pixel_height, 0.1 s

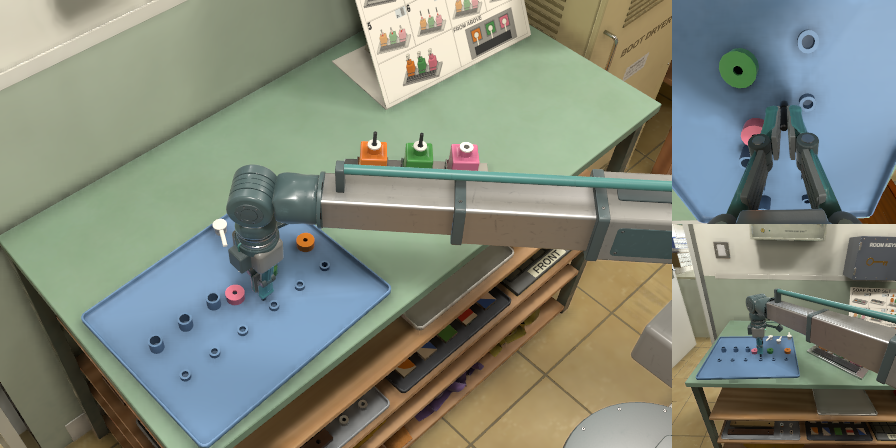R -112 1141 800, 0 100 0, 68 0 -74, 6. Base. Camera 1184, 1 77 63, 100 -1 0

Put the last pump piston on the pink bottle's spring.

R264277059500500500497
